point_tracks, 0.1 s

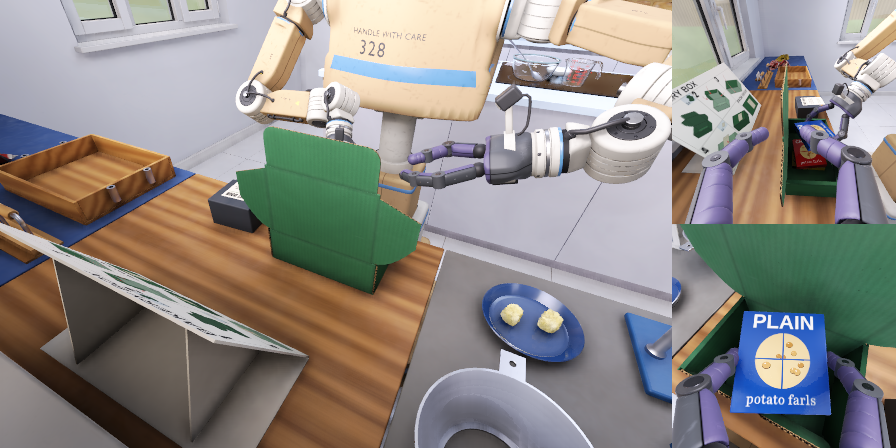R -1 -45 694, -5 99 -14, -100 -5 3, 94, tips 0 -57 147, 0 53 148. L 114 -84 472, -89 2 46, 37 -56 74, 36, tips 0 27 146, 0 -25 146. Base. Camera 1319, 2 -79 -61
0: (337.3, 148.9, 0.711)
1: (360.8, 203.3, 0.693)
2: (308.2, 200.9, 0.696)
3: (0.000, -0.057, 0.147)
4: (0.000, 0.053, 0.148)
10: (505.5, 156.3, 0.416)
11: (416.5, 157.8, 0.493)
12: (409.0, 174.3, 0.452)
13: (0.000, 0.027, 0.146)
14: (0.000, -0.025, 0.146)
base: (0.000, 0.000, 0.000)

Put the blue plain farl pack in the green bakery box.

0: (337.9, 150.1, 0.710)
1: (357.7, 204.8, 0.693)
2: (311.8, 202.4, 0.697)
3: (0.000, -0.038, 0.147)
4: (0.000, 0.023, 0.145)
10: (505.6, 156.3, 0.416)
11: (416.5, 157.8, 0.493)
12: (409.1, 174.3, 0.451)
13: (0.000, 0.027, 0.145)
14: (0.000, -0.026, 0.146)
